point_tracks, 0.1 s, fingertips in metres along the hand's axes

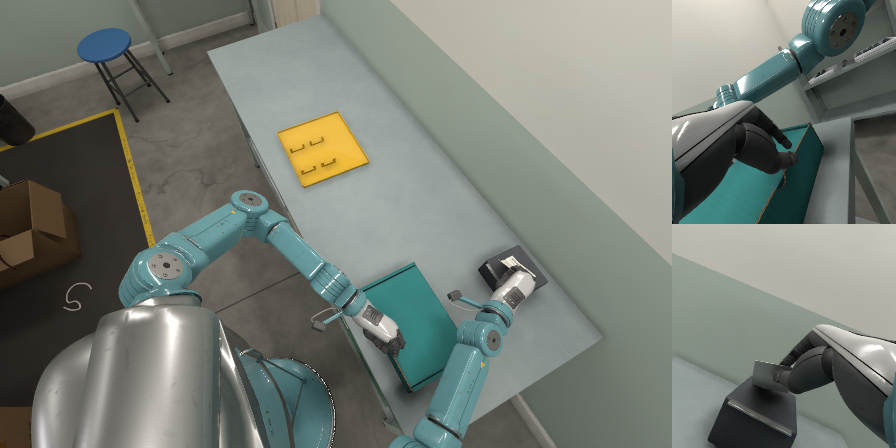R 431 116 827, 38 -23 90, 68 -59 -44, 0, tips 15 44 122, 17 52 125, 6 45 63. L 126 299 795, 32 77 55, -80 -9 59, 1, tips 15 -35 124, 16 -59 126, 6 -43 74. Base. Camera 939, -3 -47 -88
0: (516.1, 290.5, 0.719)
1: (507.4, 272.5, 0.831)
2: (514.8, 268.2, 0.822)
3 thumb: (0.015, 0.044, 0.122)
4 index: (0.017, 0.052, 0.125)
5 middle: (0.006, 0.045, 0.063)
10: (375.5, 318.9, 0.728)
11: (384.6, 348.6, 0.801)
12: (392.6, 351.3, 0.789)
13 thumb: (0.015, -0.035, 0.124)
14 index: (0.016, -0.059, 0.126)
15 middle: (0.006, -0.043, 0.074)
base: (0.000, 0.000, 0.000)

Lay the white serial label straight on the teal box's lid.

0: (525.1, 284.9, 0.697)
1: (515.0, 267.1, 0.809)
2: (522.7, 262.6, 0.800)
3 thumb: (0.019, 0.072, 0.107)
4 index: (0.024, 0.018, 0.104)
10: (375.5, 318.9, 0.729)
11: (384.6, 348.6, 0.801)
12: (392.6, 351.3, 0.789)
13 thumb: (0.015, -0.035, 0.125)
14 index: (0.016, -0.058, 0.126)
